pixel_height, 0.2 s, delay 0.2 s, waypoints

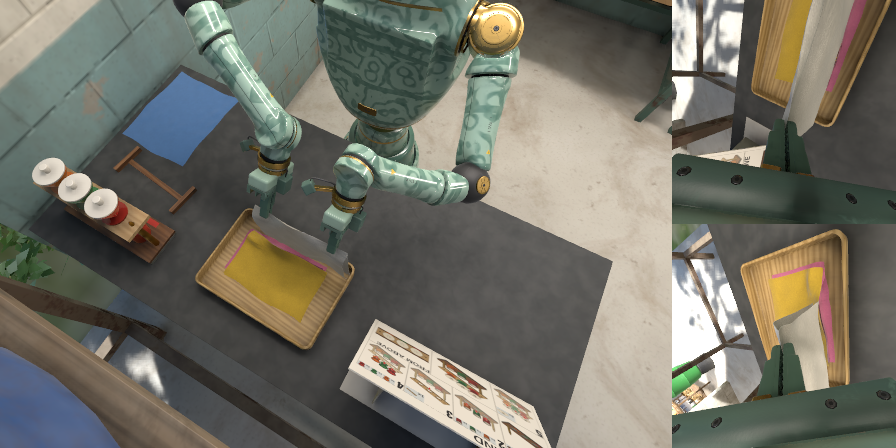R -182 822 381, -25 85 -46, 41 52 75, 2. L -25 820 292, -25 86 -46, 42 52 75, 2. Base. Camera 1035, -2 92 39, 100 2 0

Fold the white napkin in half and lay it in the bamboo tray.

R239229208482500510499 L306265210483500511498 B500500500
